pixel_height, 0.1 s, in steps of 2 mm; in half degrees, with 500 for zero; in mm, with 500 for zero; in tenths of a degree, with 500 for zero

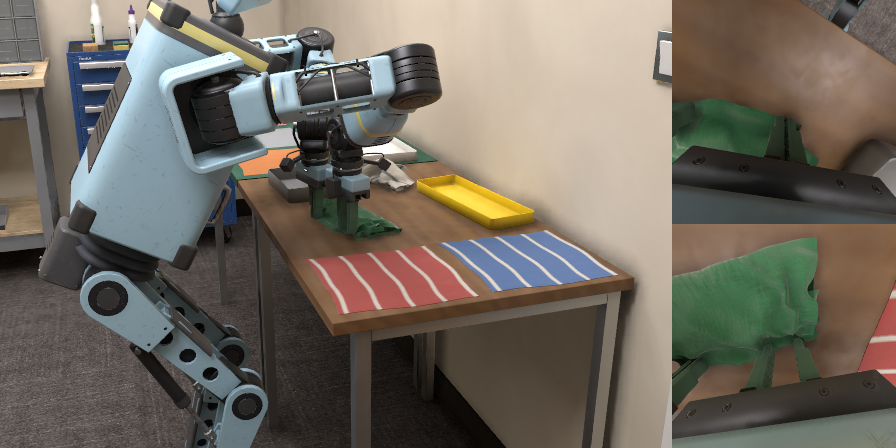R 17 580 1609, -1 100 -1, 51 0 -86, 28. L -53 588 1723, 1 100 0, -50 0 86, 2. Base. Camera 1381, 0 34 94, 100 1 0

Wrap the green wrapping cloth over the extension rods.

R346227397500500500500 L316213396500500500503 B500500500
